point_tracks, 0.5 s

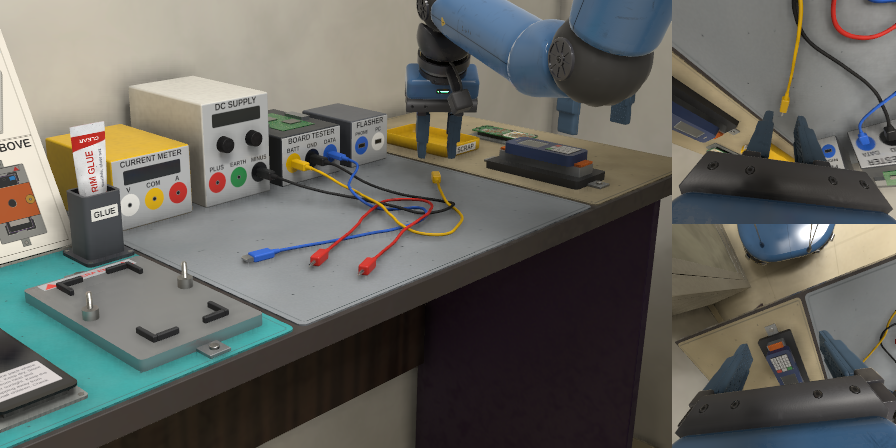R 352 -142 1297, 0 94 33, -83 19 -53, 94. L 142 -110 1350, 0 76 65, -100 -1 2, 31. Base. Camera 400, 0 -94 -33
0: (602.0, 29.0, 1.257)
1: (621.9, 112.9, 1.327)
2: (564.6, 123.9, 1.267)
10: (441.5, 72.2, 1.272)
11: (417.7, 145.2, 1.351)
12: (453.6, 145.5, 1.350)
base: (0.000, 0.000, 0.000)

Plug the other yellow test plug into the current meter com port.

0: (601.9, 29.1, 1.257)
1: (621.8, 113.0, 1.327)
2: (564.6, 124.0, 1.267)
10: (440.9, 74.3, 1.273)
11: (417.7, 147.3, 1.352)
12: (453.6, 147.5, 1.350)
